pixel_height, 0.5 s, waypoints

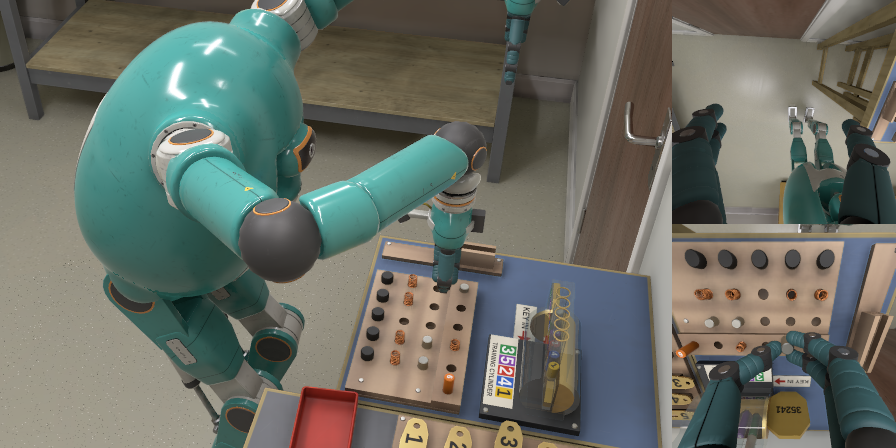R 165 903 934, 1 100 -2, 17 2 99, 3, tips 0 -10 145, 12 11 146, -12 9 146. L 315 771 1367, 0 100 0, -22 0 -98, 126, tips 0 75 145, 12 -74 147, -12 -74 147. Base. Camera 974, 0 65 76, 100 0 0

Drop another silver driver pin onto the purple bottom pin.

R516260167504500500497t500506497i500494498m500496498 L512053203
